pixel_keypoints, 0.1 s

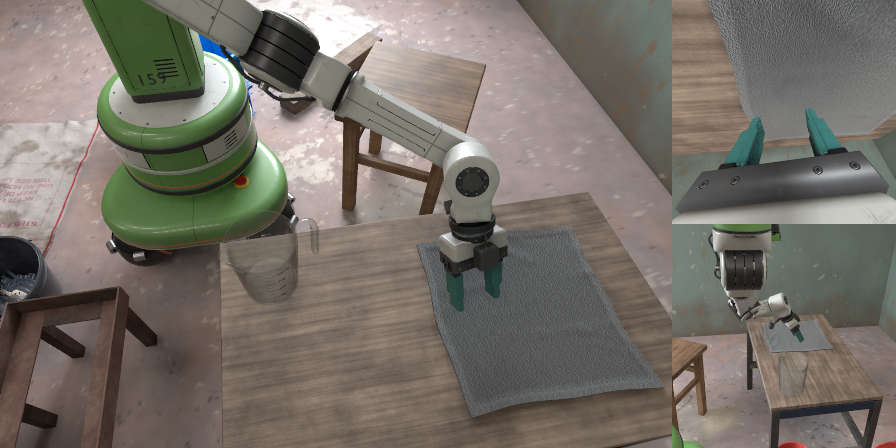R 237 121 726, 18 88 44, 94 -29 20, 59. Camera 723, 0 -57 -82

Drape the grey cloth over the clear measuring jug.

R633515504615616504655594504
